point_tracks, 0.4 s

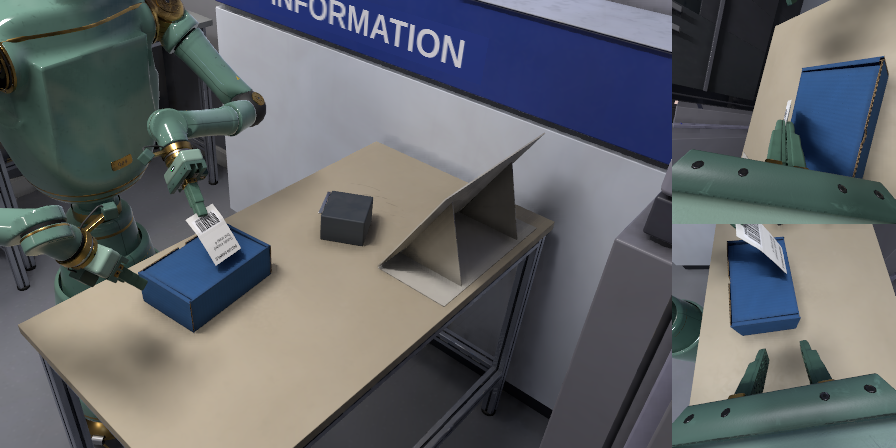R -382 103 1185, 41 44 80, 82 21 -53, 44. L -285 -25 1340, 39 89 -22, -52 41 75, 0. Base. Camera 961, 3 -81 -58
0: (82.7, 252.0, 1.089)
1: (118.3, 273.8, 1.202)
2: (140.7, 282.7, 1.168)
10: (180.1, 161.1, 1.366)
11: (197.7, 212.9, 1.347)
12: (201.1, 208.8, 1.332)
base: (0.000, 0.000, 0.000)

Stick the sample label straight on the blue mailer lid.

0: (82.8, 251.9, 1.089)
1: (118.5, 273.6, 1.203)
2: (140.8, 282.6, 1.168)
10: (169.1, 166.9, 1.353)
11: (186.4, 219.4, 1.333)
12: (189.7, 215.3, 1.318)
